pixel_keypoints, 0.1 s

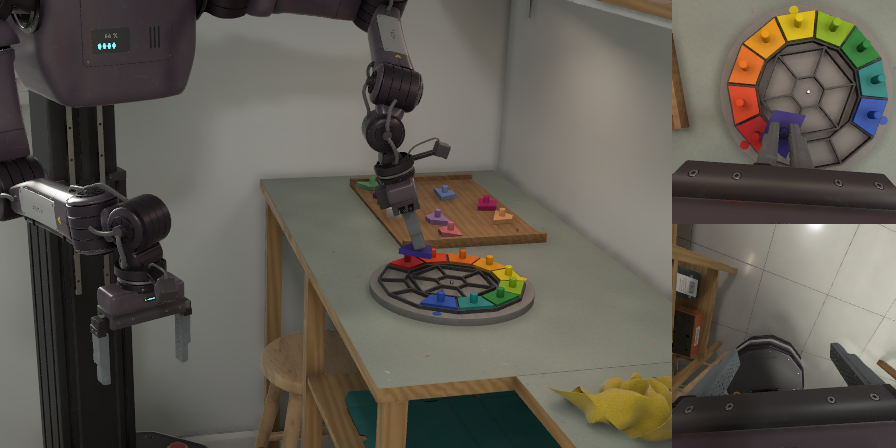R -270 195 1407, -3 94 33, -79 18 -59, 110. L 144 28 1769, 31 90 31, -2 33 -94, 11. Base. Camera 1465, 3 -94 -33

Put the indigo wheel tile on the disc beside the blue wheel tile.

R306588500349688500266724500 L558442475577542474579536468 B500500500
